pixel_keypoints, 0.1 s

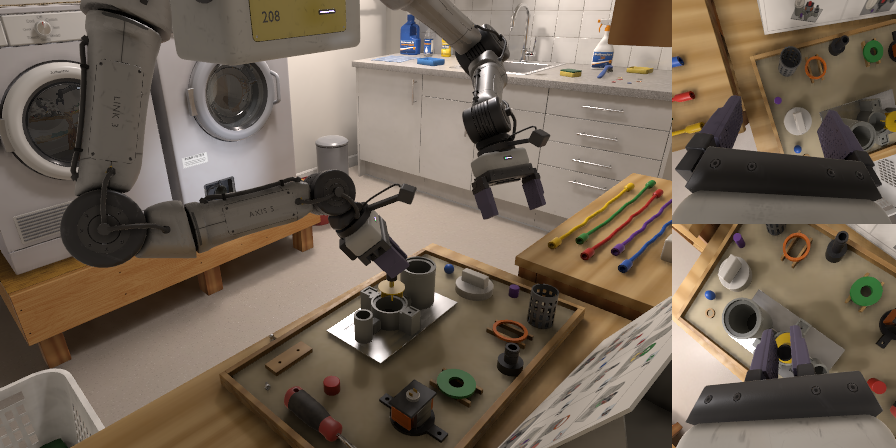R 102 66 838, 67 67 31, -1 43 -90, 18. L 331 -33 910, 24 96 -16, -94 18 -29, 94. Base. Camera 570, -4 -90 -43

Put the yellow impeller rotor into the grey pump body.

R510496514555558510556571516 L656383500 B500500500
